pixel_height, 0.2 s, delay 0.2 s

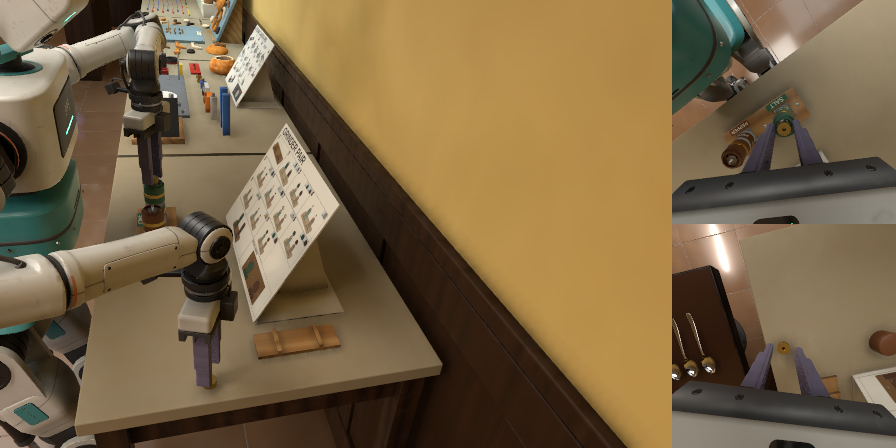R -142 650 586, 0 100 0, 6 0 100, 40. L -378 549 1065, -1 100 0, 16 0 99, 33. Base. Camera 693, 6 51 86, 99 -11 0

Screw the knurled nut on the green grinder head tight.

R208366043 L151175144500461500486 B500500500
